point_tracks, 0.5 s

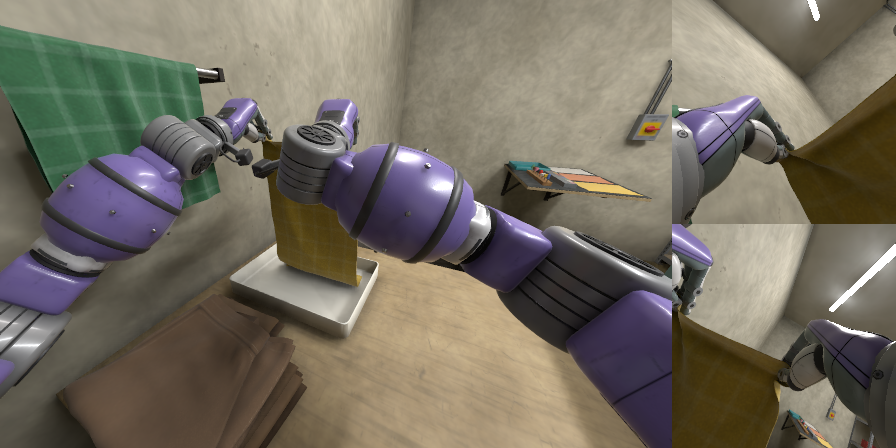R 7 -165 450, 21 4 98, 10 -99 1, 0, tips 14 46 121, 17 55 125, 3 52 124, -13 49 122. L -161 -205 518, 21 4 98, -11 99 -2, 0, tips 9 -44 123, 21 -45 124, 3 -54 128, -12 -47 122. Base. Head 7 26. Camera 442, 0 -90 -43
0: (322.8, 108.8, 0.332)
1: (338.2, 145.7, 0.450)
2: (339.2, 135.8, 0.450)
3: (0.014, 0.046, 0.121)
4: (0.017, 0.055, 0.125)
5: (0.003, 0.052, 0.124)
6: (-0.013, 0.049, 0.122)
10: (230.8, 105.7, 0.401)
11: (264.9, 138.4, 0.518)
12: (265.9, 129.9, 0.518)
13: (0.009, -0.044, 0.123)
14: (0.021, -0.045, 0.124)
15: (0.003, -0.054, 0.128)
16: (-0.012, -0.047, 0.122)
base: (0.000, 0.000, 0.000)
head: (0.119, 0.449)

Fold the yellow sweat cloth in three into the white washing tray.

0: (331.6, 82.1, 0.341)
1: (345.2, 120.8, 0.459)
2: (346.1, 110.8, 0.458)
3: (0.019, 0.066, 0.111)
4: (0.020, 0.036, 0.117)
5: (0.004, 0.046, 0.121)
10: (240.3, 83.8, 0.410)
11: (272.6, 117.0, 0.527)
12: (273.2, 108.3, 0.526)
13: (0.019, -0.074, 0.108)
14: (0.019, -0.030, 0.116)
15: (0.005, -0.041, 0.120)
16: (-0.012, -0.048, 0.122)
